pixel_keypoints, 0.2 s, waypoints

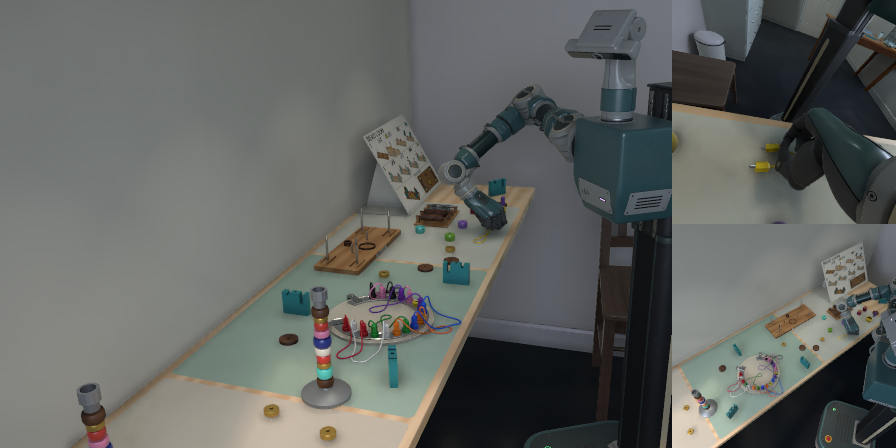R 479 18 2055, 24 82 52, 75 18 -63, 0, tips 18 40 106, 19 50 107, 7 45 63, -10 43 56, -22 42 51. Base. Camera 699, -6 -95 -32

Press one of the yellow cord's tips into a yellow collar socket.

R651445497652494497660497495t502518488i504483487m500501498r500501499l500501498 B500500500
